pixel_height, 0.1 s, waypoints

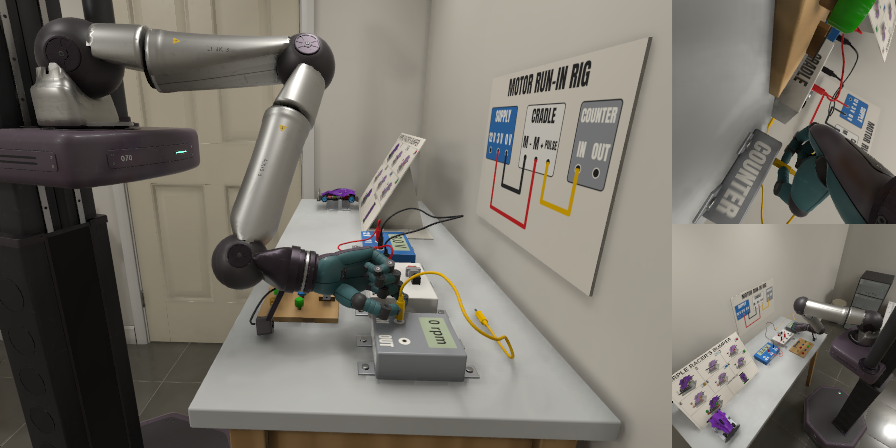R 100 253 453, 82 22 -53, 53 3 85, 0, tips 17 36 107, 19 55 109, 7 45 63, -10 43 56, -22 42 51. Base. Camera 315, 0 28 96, 100 -1 0

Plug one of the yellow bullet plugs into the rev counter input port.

R403315050500500500501t503520487i504481486m500500500r500500500l500500500 B500499500
